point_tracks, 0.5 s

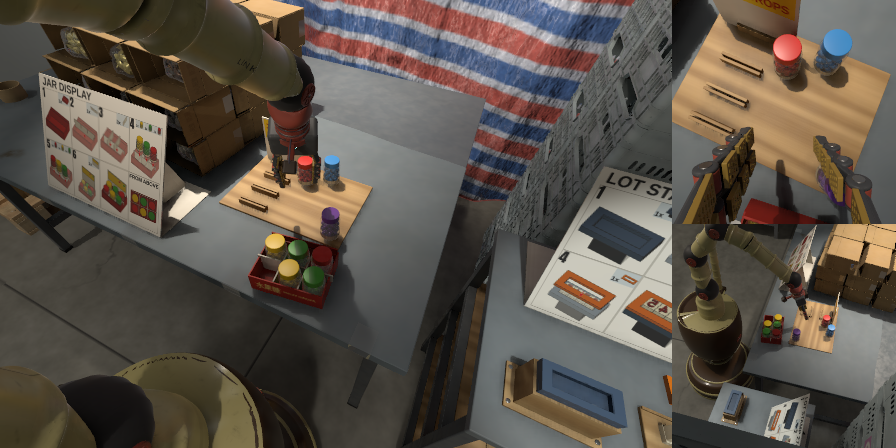R -89 -113 725, -5 37 93, 100 0 6, 64. Base. Camera 632, 4 -65 -76
0: (293.9, 144.6, 0.614)
1: (279.7, 175.2, 0.723)
2: (315.2, 175.5, 0.727)
base: (0.000, 0.000, 0.000)

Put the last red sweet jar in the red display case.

0: (295.6, 114.2, 0.693)
1: (286.8, 143.5, 0.809)
2: (317.8, 148.1, 0.801)
